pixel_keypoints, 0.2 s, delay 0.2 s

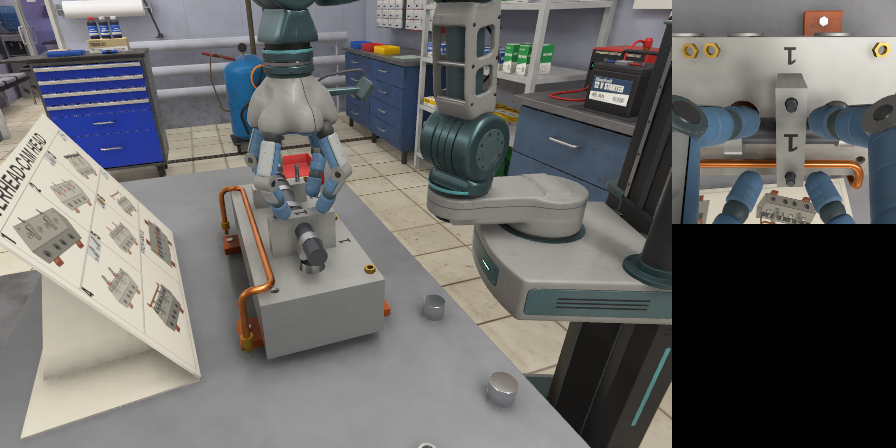R -52 -38 572, 2 88 47, -46 43 -78, 56, tips 0 -37 157, 38 0 157, 0 38 157, -38 0 158. Base. Camera 413, -3 -88 -47

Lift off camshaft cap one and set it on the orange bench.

R458351511475465502451494517t500506500i495500500m500496500r507500500 B500500500
